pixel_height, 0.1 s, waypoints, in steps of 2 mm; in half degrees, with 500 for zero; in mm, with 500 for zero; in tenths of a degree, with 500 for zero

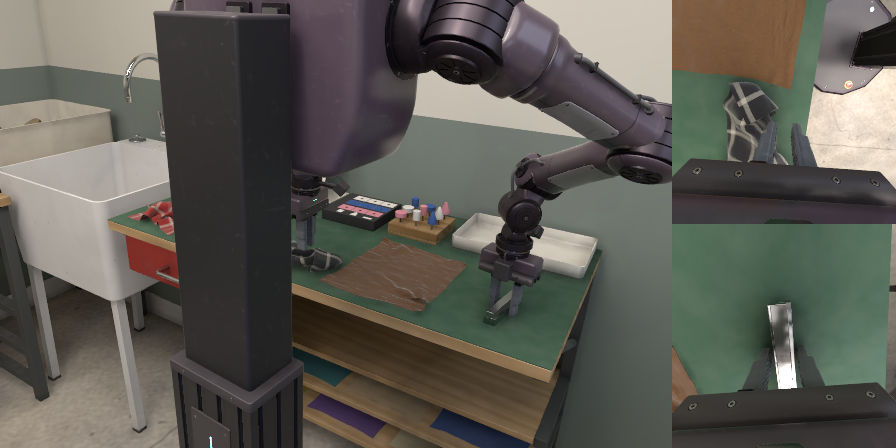R 356 571 967, 0 100 0, 76 0 -65, 32. L -55 503 1110, 0 100 1, -54 1 -84, 18. Base. Camera 1404, 1 38 92, 100 -2 0

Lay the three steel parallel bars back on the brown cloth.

R503305417500501499468 L305241451500500500500 B500499500
